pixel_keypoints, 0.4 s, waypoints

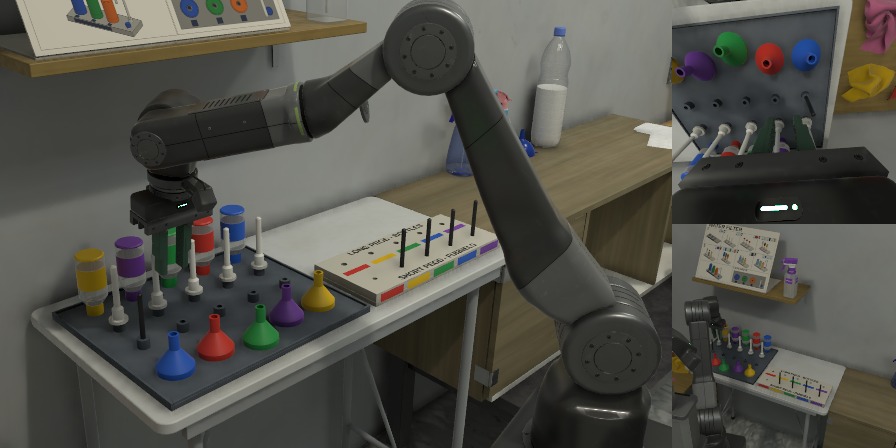R -245 56 1137, -11 87 48, -71 27 -65, 26. Base. Camera 641, 2 -92 -39

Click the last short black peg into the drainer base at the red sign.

R303475482317575483289590482 B500500500
